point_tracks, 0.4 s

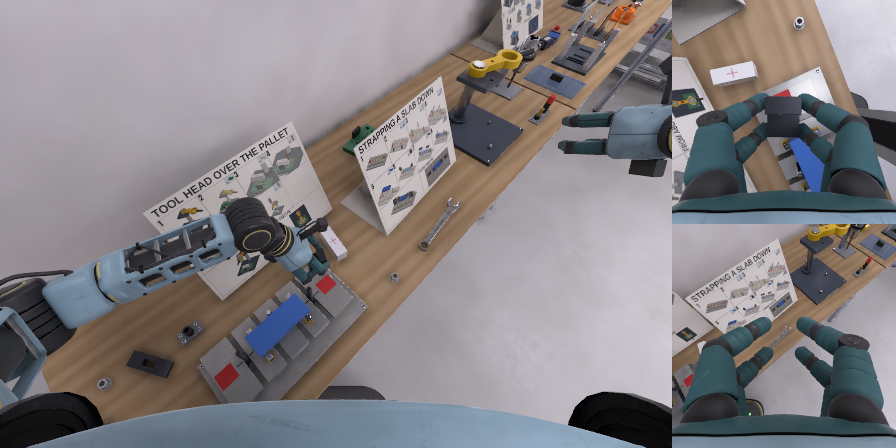R 389 -145 470, -7 -29 95, 100 -7 5, 24, tips 19 -20 131, 19 20 131, -19 20 131, -19 -20 131. L -45 81 656, 41 36 84, 34 79 -51, 25, tips 19 20 130, 19 -21 131, -19 -21 131, -19 20 131. Base. Head 0 57. Camera 1587, 0 -54 -84
0: (666.6, 131.5, 0.356)
1: (567.4, 132.3, 0.469)
2: (594.0, 130.7, 0.471)
3: (0.019, -0.020, 0.131)
4: (0.019, 0.020, 0.131)
5: (-0.019, 0.020, 0.131)
6: (-0.019, -0.020, 0.131)
10: (284.3, 243.3, 0.556)
11: (317.6, 268.7, 0.645)
12: (311.3, 251.3, 0.668)
13: (0.019, 0.020, 0.130)
14: (0.019, -0.021, 0.131)
15: (-0.019, -0.021, 0.131)
16: (-0.019, 0.020, 0.131)
base: (0.000, 0.000, 0.000)
head: (-0.001, 0.999)

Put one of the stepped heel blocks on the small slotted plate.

0: (666.9, 131.9, 0.355)
1: (567.6, 132.4, 0.468)
2: (594.2, 130.8, 0.470)
6: (-0.019, -0.021, 0.131)
10: (304.1, 270.4, 0.618)
11: (328.7, 278.0, 0.722)
12: (320.3, 269.8, 0.734)
13: (0.019, -0.004, 0.119)
14: (0.019, 0.016, 0.110)
15: (-0.019, 0.017, 0.109)
16: (-0.019, -0.016, 0.110)
